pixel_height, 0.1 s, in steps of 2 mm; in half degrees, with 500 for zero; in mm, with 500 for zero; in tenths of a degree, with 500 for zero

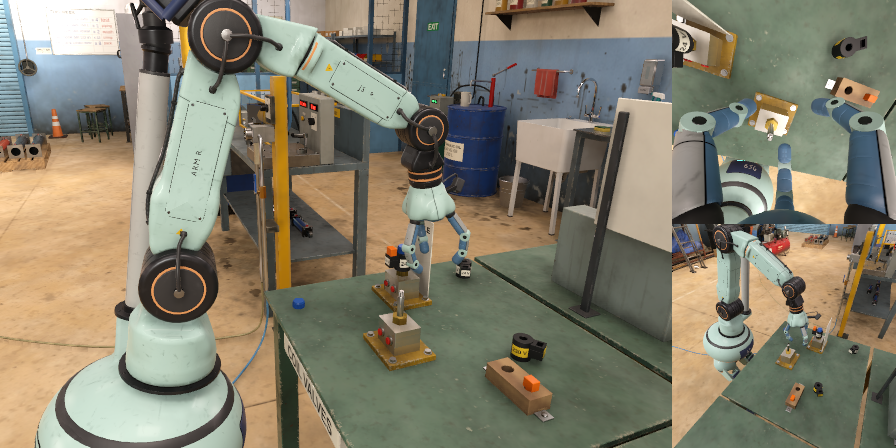R 187 368 863, 17 98 7, 19 4 -98, 70, tips 0 -44 147, 38 21 146, -36 22 146. Base. Camera 1410, 0 33 94, 100 -1 0

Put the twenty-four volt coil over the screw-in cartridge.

R458243529499472477503t500500500i501501500m498500501 B500500500
